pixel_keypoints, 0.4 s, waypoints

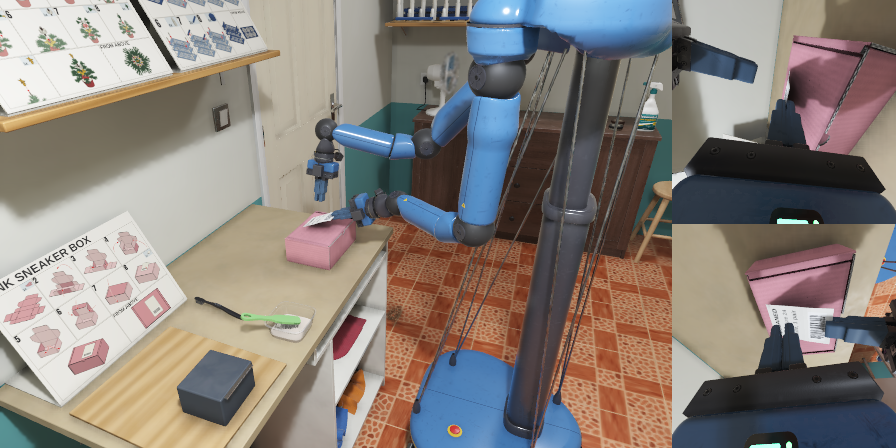R -54 -90 1570, -11 95 30, 91 22 -35, 6. L 2 -30 1536, -84 15 51, 34 89 30, 0. Base. Camera 807, -3 -89 -46

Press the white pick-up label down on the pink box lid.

R477429493469481495478483492 L534486505502496504501492506 B500500500
